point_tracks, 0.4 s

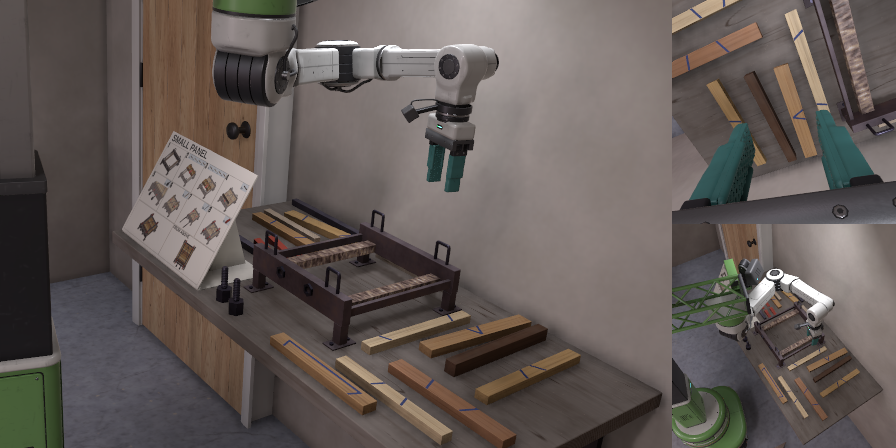R 208 -85 1591, -9 93 35, -44 -35 83, 54. Base. Camera 842, 8 -93 -35
0: (450.8, 119.1, 1.549)
1: (452.7, 185.4, 1.560)
2: (431.9, 173.7, 1.621)
base: (0.000, 0.000, 0.000)

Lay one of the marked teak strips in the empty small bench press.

0: (463.6, 167.7, 1.608)
1: (465.7, 230.9, 1.622)
2: (444.7, 218.6, 1.678)
